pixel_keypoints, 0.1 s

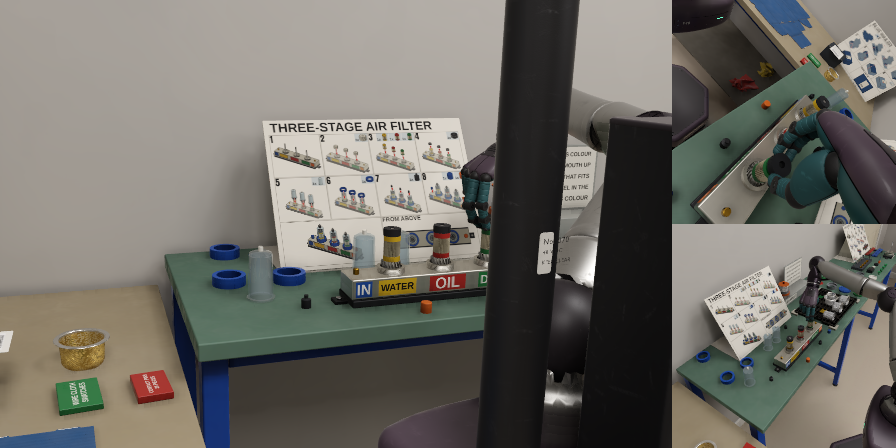R 264 -6 1277, -2 97 23, -83 12 -55, 20, tips 16 29 124, 24 64 125, 6 64 125, -10 40 63, -21 39 57. Base. Camera 409, 2 -97 -23

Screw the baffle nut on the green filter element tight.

R657389500658492495647494505t503532486i497484494m499485493r500500498l501501498 B500500500
